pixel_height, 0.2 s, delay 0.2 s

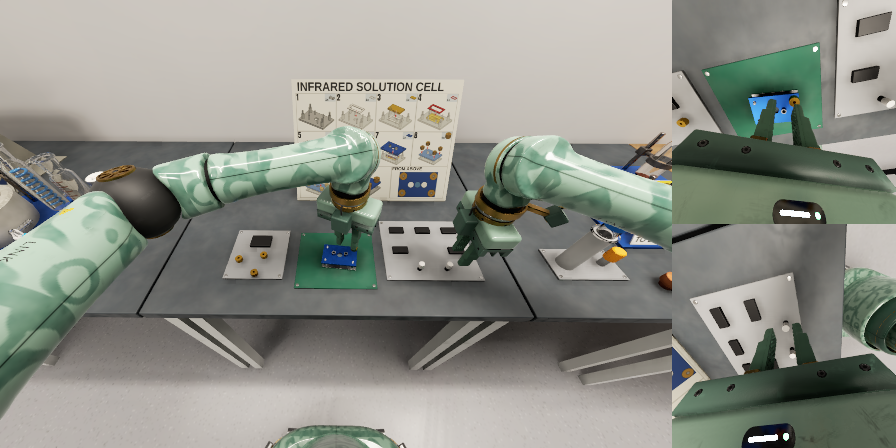R 254 393 265, 0 100 1, -1 1 -100, 24. L 25 402 305, 1 100 0, 90 -1 -43, 23. Base. Head 1 49. Camera 461, 0 75 66, 100 0 0

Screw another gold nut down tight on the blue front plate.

R461252068500500500500 L311240062499408500502 B500500500
